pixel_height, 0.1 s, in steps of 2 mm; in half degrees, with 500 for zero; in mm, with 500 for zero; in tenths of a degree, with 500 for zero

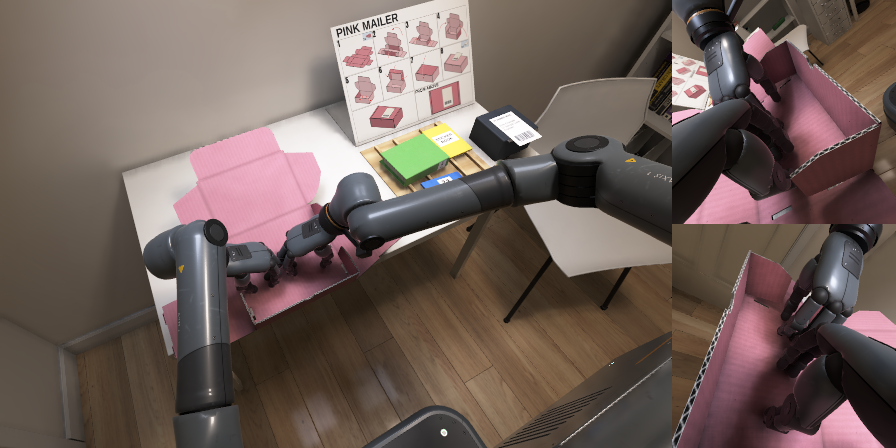R -64 702 397, -1 100 1, -99 -1 -14, 48, tips 16 12 123, 26 77 125, 6 77 125, -13 40 66. L -156 695 351, 1 100 2, -86 2 -52, 20, tips 17 -28 124, 25 -65 125, 6 -64 124, -14 -65 121. Base. Camera 1501, 0 81 59, 100 0 0

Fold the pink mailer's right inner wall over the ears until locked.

R309270388499500502484t502509500i500496500m500498500r500500497 L259279408500500500512t500507500i500493500m500490500r499493500 B500500500
